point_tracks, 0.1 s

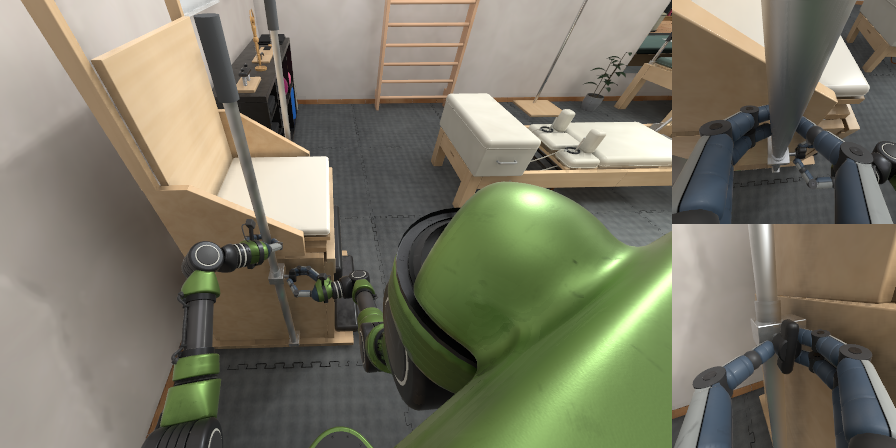R -151 186 955, -92 -31 23, 39 -69 61, 16, tips 0 -18 143, 12 18 146, -12 14 145. L -206 52 820, 8 -17 98, 99 8 -7, 18, tips 0 18 145, 12 -15 146, -12 -19 146. Camera 1484, 0 -70 -71
0: (323.2, 288.8, 0.927)
1: (289.4, 280.5, 0.944)
2: (294.4, 272.1, 0.966)
3: (0.000, -0.018, 0.143)
4: (0.012, 0.018, 0.146)
5: (-0.012, 0.014, 0.145)
10: (250.8, 251.0, 0.703)
11: (272.5, 240.8, 0.819)
12: (260.1, 239.8, 0.822)
13: (0.000, 0.018, 0.145)
14: (0.012, -0.015, 0.146)
15: (-0.012, -0.019, 0.146)

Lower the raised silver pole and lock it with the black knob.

0: (323.1, 287.4, 0.917)
1: (290.6, 277.2, 0.945)
2: (293.7, 273.8, 0.962)
3: (0.000, 0.005, 0.134)
4: (0.012, -0.006, 0.135)
5: (-0.012, -0.010, 0.130)
10: (250.9, 252.8, 0.706)
11: (270.2, 242.5, 0.823)
12: (262.5, 241.9, 0.825)
13: (0.000, -0.012, 0.129)
14: (0.012, 0.010, 0.134)
15: (-0.012, 0.008, 0.134)
